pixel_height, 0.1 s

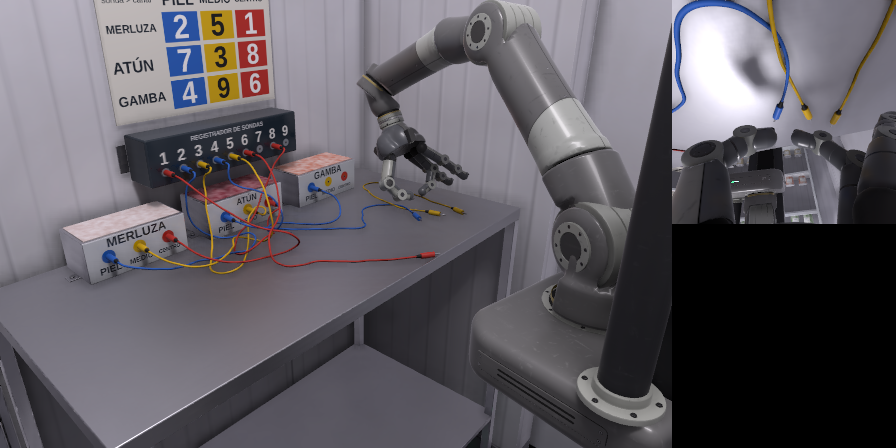R 183 423 1169, 31 88 -35, 87 -11 49, 16, tips 0 -21 158, 30 122 159, 0 19 160, -30 124 157. Base. Camera 475, -1 39 92, 100 2 0

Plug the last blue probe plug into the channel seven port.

R416196051501500500501t500500500i500503497m500501500r500500500 B500500500
